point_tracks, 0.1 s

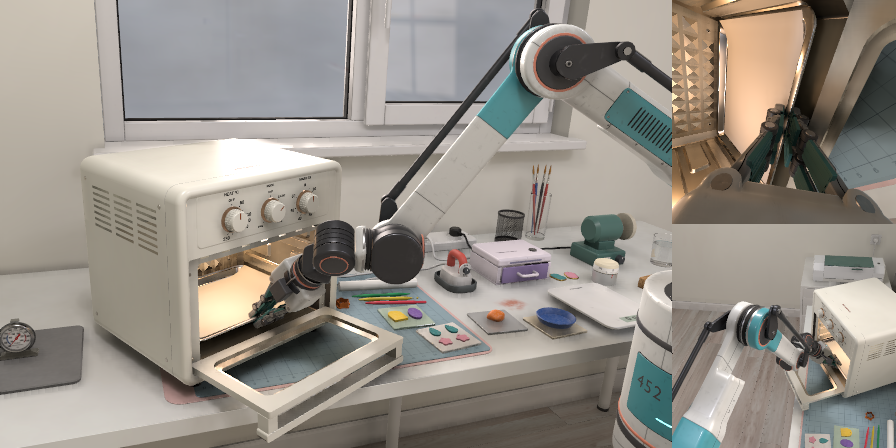R -138 175 1177, -54 53 65, 51 82 -25, 8. Camera 614, 4 -95 -30
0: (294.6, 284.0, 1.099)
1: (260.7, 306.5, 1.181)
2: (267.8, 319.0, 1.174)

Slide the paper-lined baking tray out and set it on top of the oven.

0: (299.4, 284.0, 1.090)
1: (266.5, 309.2, 1.171)
2: (271.6, 318.0, 1.166)
